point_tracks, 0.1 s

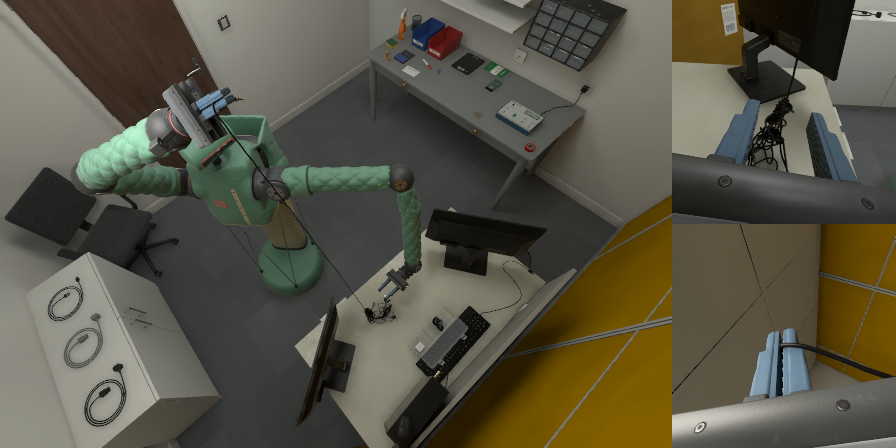R -186 -210 532, 76 -8 -64, 43 80 42, 2. L 243 351 1620, -72 69 -4, -59 -58 56, 44. Camera 1815, -10 -45 -89
0: (188.9, 117.5, 0.609)
1: (219.1, 90.1, 0.527)
2: (226.8, 102.9, 0.536)
10: (399.7, 275.7, 1.625)
11: (378.7, 287.8, 1.638)
12: (387.2, 296.7, 1.602)

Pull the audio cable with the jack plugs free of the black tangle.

0: (188.8, 117.6, 0.608)
1: (219.3, 90.8, 0.527)
2: (226.3, 102.4, 0.536)
10: (402.8, 279.9, 1.609)
11: (379.9, 288.6, 1.633)
12: (386.9, 298.9, 1.597)
